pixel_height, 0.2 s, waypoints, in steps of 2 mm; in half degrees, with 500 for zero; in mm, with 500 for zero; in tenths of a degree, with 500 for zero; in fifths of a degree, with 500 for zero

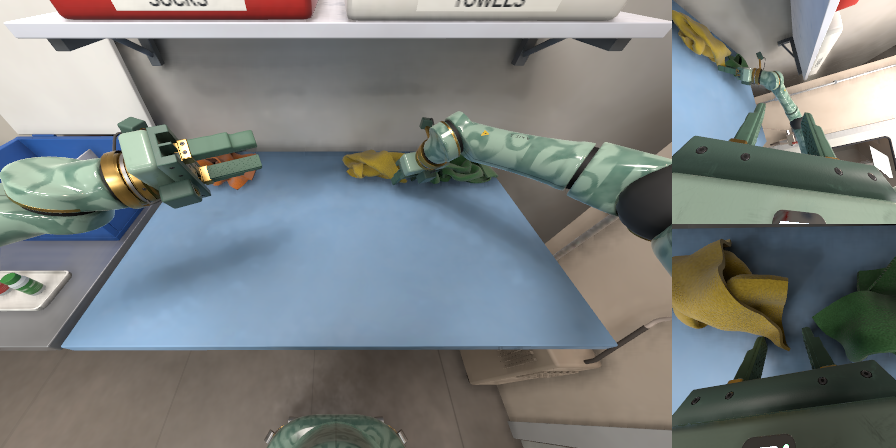R 196 409 514, -16 86 48, 95 1 30, 50. L -121 176 277, 91 0 41, 20 -87 -46, 51. Base. Head 0 50. Camera 1229, 0 77 64, 100 0 0

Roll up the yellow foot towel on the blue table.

R403177410500500500486 L248152527
